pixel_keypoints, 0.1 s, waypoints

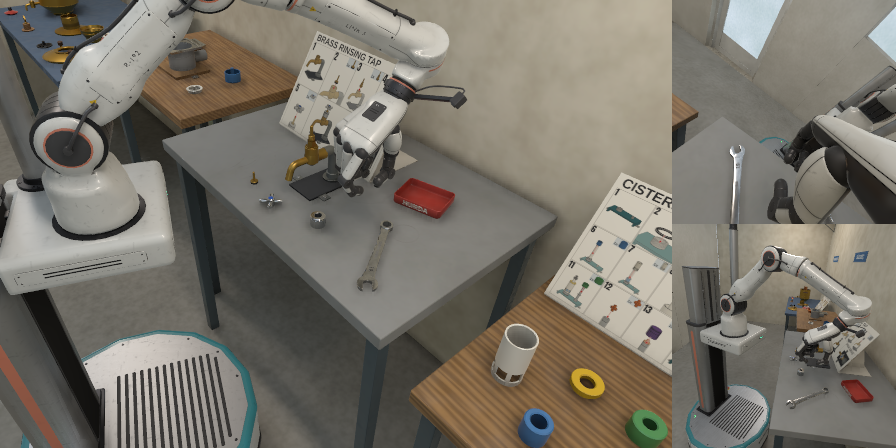R 64 -69 1010, -6 78 62, -76 37 -53, 16, tips 24 40 155, 24 93 157, 9 61 106, -14 57 94, -31 55 85. Base. Camera 1570, 4 -78 -62

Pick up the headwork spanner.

R539374498540446499523454500t500500500i500499500m500500499r500500501l500500500 B500500500
